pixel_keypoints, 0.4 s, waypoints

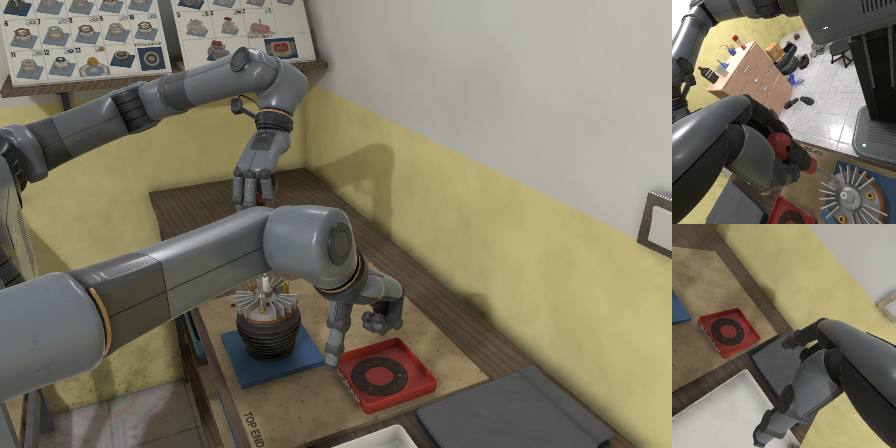R 36 153 736, 1 90 44, 68 -32 66, 71, tips 17 -13 122, 29 105 124, 6 43 74, -13 40 66. L -138 -26 958, 1 90 43, 28 -41 87, 25, tips 17 -27 123, 26 -71 125, 6 -65 123, -13 -42 56. Base. Camera 738, -2 -90 -43

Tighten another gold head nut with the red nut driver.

R526552500503692503545647499t500500500i500500500m500500500r500500500 L414376501423471495415481508t501489497i499509498m500501500r500500500 B500500500
